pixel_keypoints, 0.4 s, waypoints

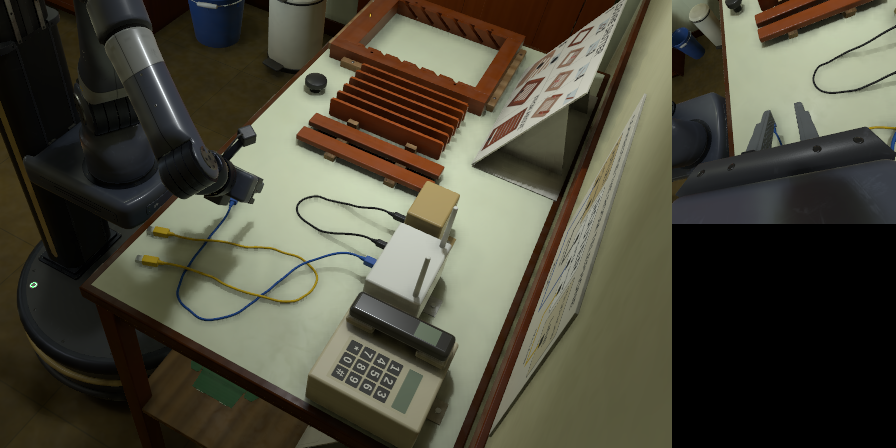R -160 -76 1153, 26 2 97, 88 42 -24, 32. Base. Camera 923, 10 -65 -75

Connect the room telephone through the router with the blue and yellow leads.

R376438523381433519408443527 B500500500
